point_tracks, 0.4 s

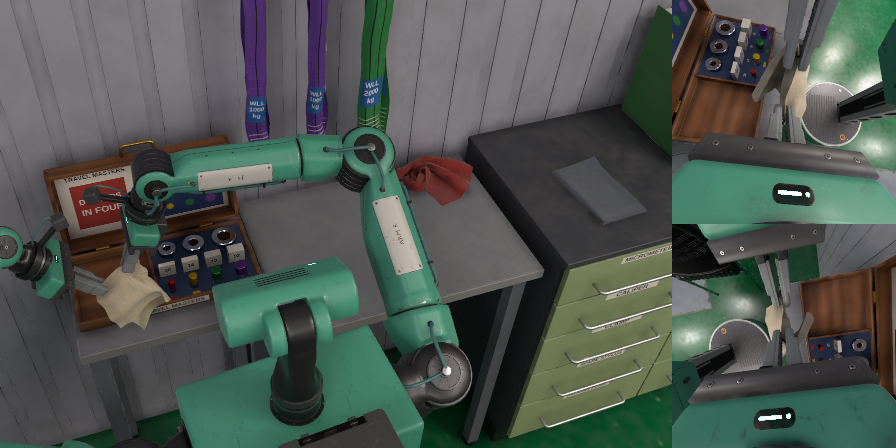R -385 73 1420, -36 75 56, -35 -66 67, 6. L -443 116 1436, 63 37 68, 34 66 -67, 7. Base. Camera 1282, 3 -71 -70
0: (141.3, 213.6, 1.353)
1: (128.1, 267.6, 1.411)
2: (125.8, 257.7, 1.429)
10: (40.6, 264.1, 1.354)
11: (99.0, 290.4, 1.427)
12: (97.1, 280.1, 1.445)
base: (0.000, 0.000, 0.000)

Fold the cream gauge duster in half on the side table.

0: (139.7, 208.3, 1.359)
1: (126.4, 261.8, 1.418)
2: (124.1, 252.3, 1.434)
10: (38.2, 262.2, 1.365)
11: (98.7, 285.2, 1.436)
12: (97.0, 275.6, 1.453)
